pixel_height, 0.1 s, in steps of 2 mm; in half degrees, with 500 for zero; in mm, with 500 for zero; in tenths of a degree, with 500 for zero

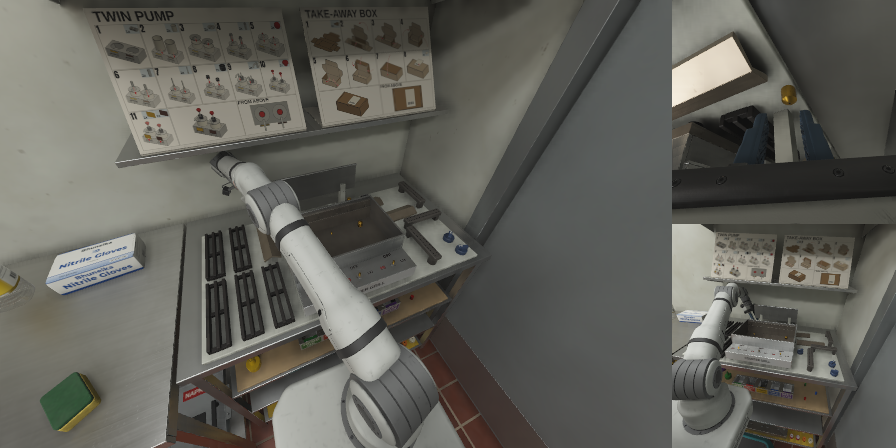R -246 571 694, 50 86 4, -3 -3 100, 32. Base. Camera 1542, 0 68 73, 100 0 0

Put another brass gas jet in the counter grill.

R271206486497498500500 B500500500
